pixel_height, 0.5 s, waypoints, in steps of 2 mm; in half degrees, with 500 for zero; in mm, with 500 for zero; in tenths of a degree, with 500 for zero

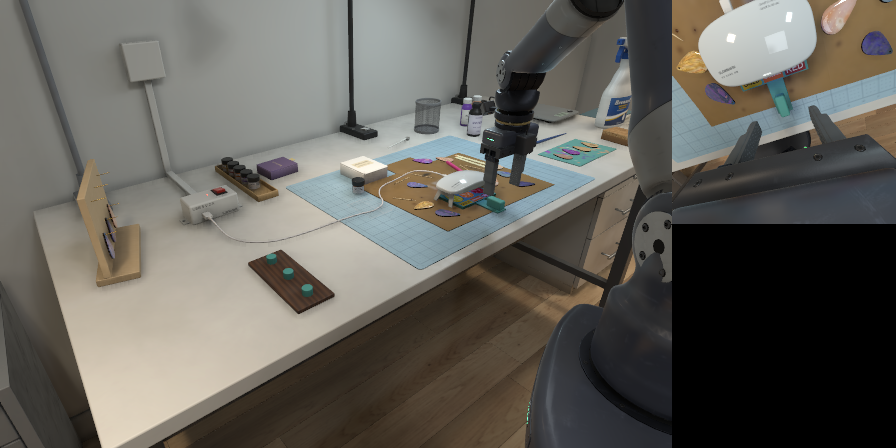R 331 377 828, 0 100 0, 84 0 54, 70. Base. Camera 1193, -2 49 87, 100 3 0

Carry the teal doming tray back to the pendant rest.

R501187404500497500500 B500500500
